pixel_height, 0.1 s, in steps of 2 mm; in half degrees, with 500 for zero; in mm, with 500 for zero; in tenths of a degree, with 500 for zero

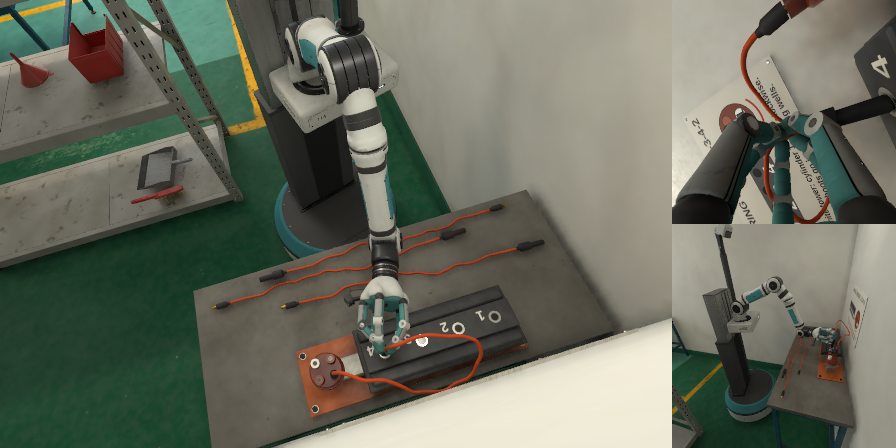R 26 817 120, -8 -11 -99, 99 7 -8, 9, tips 0 -8 141, 10 -7 145, 9 11 145, -11 11 145, -10 -7 145. Base. Camera 1828, -8 89 45, 100 9 0

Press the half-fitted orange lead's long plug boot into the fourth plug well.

R383346504500500500491t500504498i486508490m489487490r512487490l513508490
